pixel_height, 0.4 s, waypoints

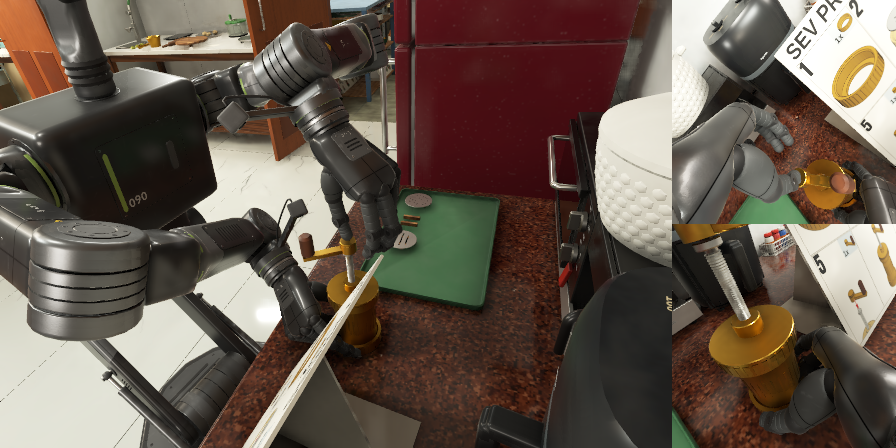R -24 498 429, 76 65 -4, -5 0 -100, 47, tips 15 4 124, 15 87 125, 6 45 62, -10 43 56, -22 42 51. L -2 310 414, 0 100 0, -69 0 73, 31, tips 15 -24 124, 24 -70 125, 6 -70 125, -10 -40 66, -21 -39 59. Base. Camera 513, -6 57 82, 99 10 0

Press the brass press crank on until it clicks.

R352329015500500500484t501511500i502489500m500500500r500500500l501499501 L359246189500500500499t500500500i500501500m500500500r500500499l500500500 B500500500
